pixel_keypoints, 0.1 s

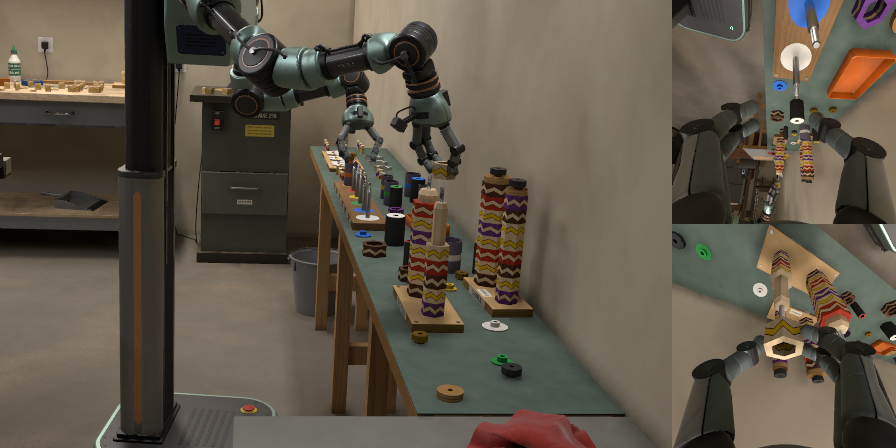R 199 -109 1654, 27 85 45, -58 -22 78, 34, tips 0 -26 145, 12 25 146, -12 25 146. L 67 -187 2449, 5 94 -34, 98 1 18, 55, tips 0 37 145, 12 -35 146, -12 -36 146. Base. Camera 594, 5 -97 -24

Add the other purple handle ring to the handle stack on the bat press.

R589351504610441508597434501t500520492i500485495m500483494 L523347502543406511517407502t500500500i500500500m500500500 B500500500
